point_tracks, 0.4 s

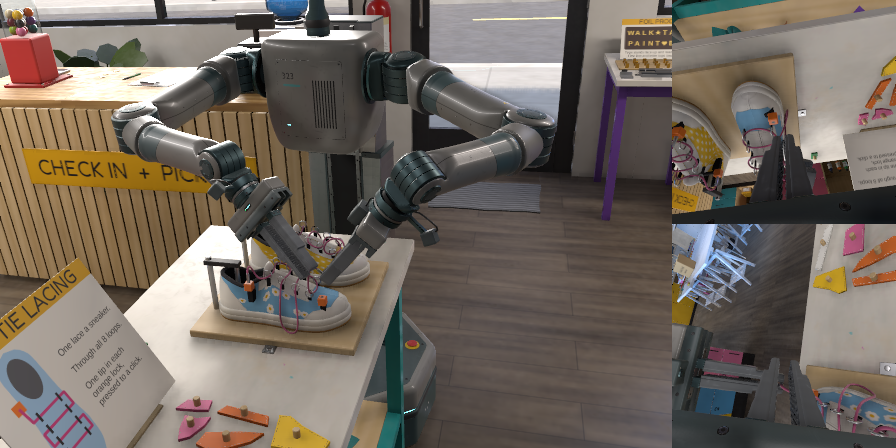R -55 80 1173, 62 76 -20, -60 63 50, 14. L -12 93 1192, -56 65 51, -27 43 -86, 5. Base. Camera 1574, -6 -90 -43
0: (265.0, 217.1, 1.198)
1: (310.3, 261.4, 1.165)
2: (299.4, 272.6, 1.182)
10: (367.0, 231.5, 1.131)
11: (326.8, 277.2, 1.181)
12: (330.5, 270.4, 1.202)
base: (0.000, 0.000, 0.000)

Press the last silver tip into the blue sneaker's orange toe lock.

0: (273.8, 217.1, 1.215)
1: (318.7, 260.8, 1.182)
2: (307.9, 271.8, 1.199)
10: (367.1, 231.6, 1.131)
11: (327.2, 276.6, 1.183)
12: (330.2, 271.2, 1.200)
